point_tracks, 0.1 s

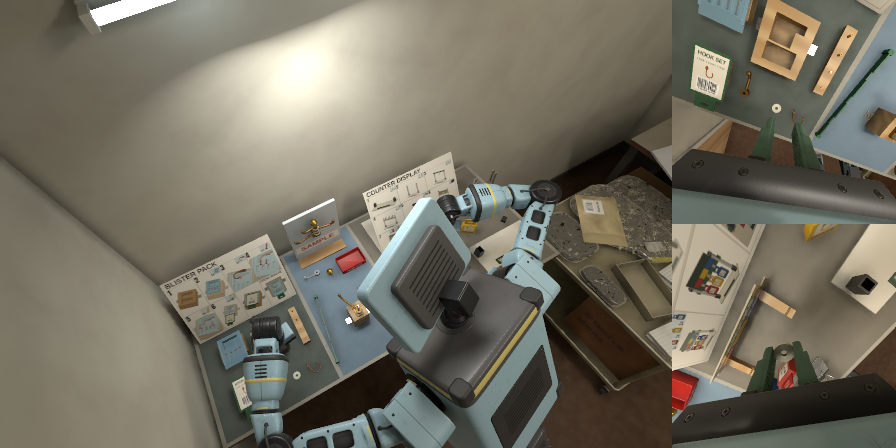R 411 61 1430, 11 56 82, 94 20 -27, 25. L -175 414 1204, 9 56 82, 79 -54 28, 24. Base. Camera 1394, -11 -56 -82
0: (444.0, 221.4, 1.331)
1: (434.1, 237.4, 1.436)
2: (445.9, 239.8, 1.424)
10: (273.4, 337.5, 1.105)
11: (287.4, 344.5, 1.210)
12: (276.3, 353.0, 1.198)
base: (0.000, 0.000, 0.000)

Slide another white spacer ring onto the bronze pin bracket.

0: (431.3, 229.7, 1.313)
1: (425.1, 246.2, 1.413)
2: (430.4, 246.9, 1.409)
10: (273.4, 337.7, 1.105)
11: (287.4, 344.6, 1.210)
12: (276.3, 353.1, 1.198)
